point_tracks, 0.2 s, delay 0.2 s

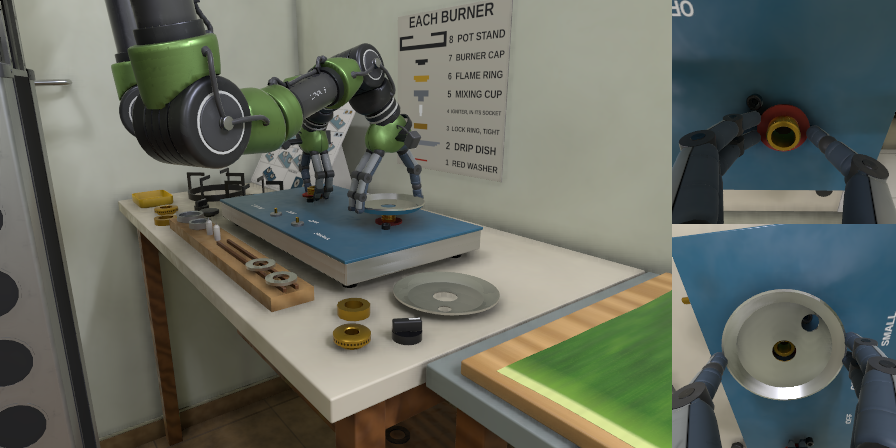R 96 -47 926, 2 96 28, -85 16 -51, 126, tips 0 -72 145, 12 71 146, -12 71 147. L -48 -78 1153, 3 96 27, -47 -22 86, 50, tips 0 34 146, 12 -33 147, -12 -33 147. Base. Camera 1131, -3 -96 -27
0: (387.9, 131.1, 0.893)
1: (417.7, 192.0, 0.963)
2: (354.6, 203.0, 0.889)
3: (0.000, -0.072, 0.145)
4: (0.012, 0.071, 0.146)
5: (-0.012, 0.071, 0.147)
10: (311.7, 135.9, 1.121)
11: (307.5, 186.5, 1.183)
12: (320.6, 191.6, 1.123)
13: (0.000, 0.034, 0.146)
14: (0.012, -0.033, 0.147)
15: (-0.012, -0.033, 0.147)
base: (0.000, 0.000, 0.000)

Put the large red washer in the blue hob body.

0: (387.9, 131.0, 0.893)
1: (414.7, 192.4, 0.959)
2: (358.1, 202.3, 0.893)
3: (0.000, -0.057, 0.150)
4: (0.012, 0.058, 0.150)
5: (-0.012, 0.060, 0.150)
10: (311.3, 135.2, 1.120)
11: (306.6, 185.6, 1.185)
12: (320.8, 191.1, 1.120)
13: (0.000, 0.036, 0.146)
14: (0.012, -0.037, 0.147)
15: (-0.012, -0.036, 0.147)
